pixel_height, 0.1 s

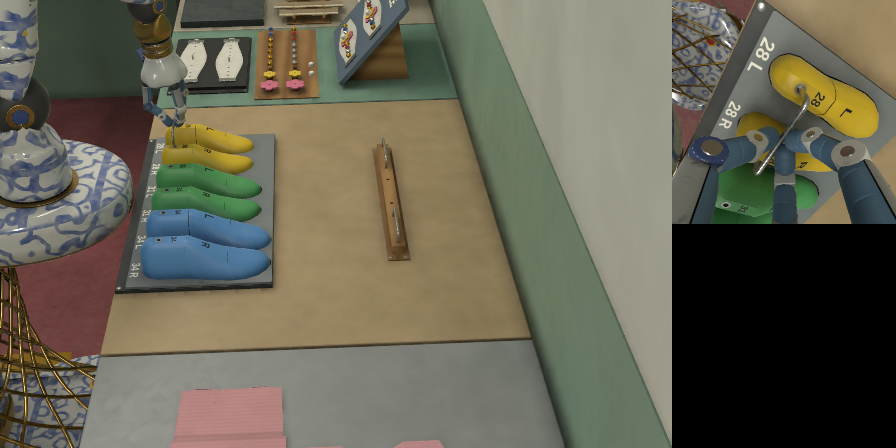R -342 975 1828, 11 99 2, 99 -11 7, 4, tips 0 -13 146, 7 5 146, -6 5 146. Base. Camera 1078, -1 56 83, 100 2 0

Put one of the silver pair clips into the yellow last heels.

R173121097500500501496t500502499i497498499m501499499 B500500500
